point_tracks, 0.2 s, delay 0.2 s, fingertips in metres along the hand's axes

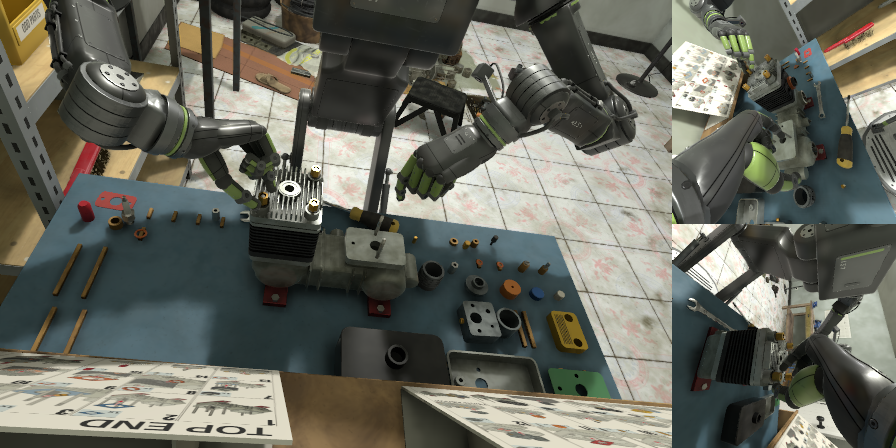R -103 -43 601, 45 75 49, 50 -66 56, 10, tips 15 29 124, 15 66 126, 6 43 74, -10 40 66, -22 39 59. L 143 -53 728, -18 64 75, 94 -12 32, 39, tips 15 -10 124, 15 -84 125, 7 -43 74, -10 -40 66, -21 -39 60. Base. Camera 662, 18 -65 -74
0: (208.5, 116.2, 0.542)
1: (253.3, 198.7, 0.592)
2: (266.4, 185.1, 0.609)
3 thumb: (0.015, 0.029, 0.124)
4 index: (0.015, 0.066, 0.126)
5 middle: (0.006, 0.043, 0.074)
6 ring: (-0.010, 0.040, 0.066)
7 little: (-0.022, 0.039, 0.059)
10: (447.5, 134.1, 0.639)
11: (436.2, 189.6, 0.738)
12: (405.2, 192.9, 0.718)
13 thumb: (0.015, -0.010, 0.124)
14 index: (0.015, -0.084, 0.125)
15 middle: (0.007, -0.043, 0.074)
16 ring: (-0.010, -0.040, 0.066)
17 little: (-0.021, -0.039, 0.060)
base: (0.000, 0.000, 0.000)

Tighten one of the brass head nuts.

0: (208.2, 118.2, 0.545)
1: (253.4, 199.8, 0.595)
2: (265.6, 187.0, 0.611)
3 thumb: (0.015, 0.031, 0.124)
4 index: (0.015, 0.064, 0.126)
5 middle: (0.006, 0.044, 0.074)
6 ring: (-0.010, 0.040, 0.065)
10: (447.5, 134.0, 0.639)
11: (436.2, 189.5, 0.738)
12: (405.2, 192.8, 0.718)
13 thumb: (0.015, -0.009, 0.125)
16 ring: (-0.010, -0.040, 0.065)
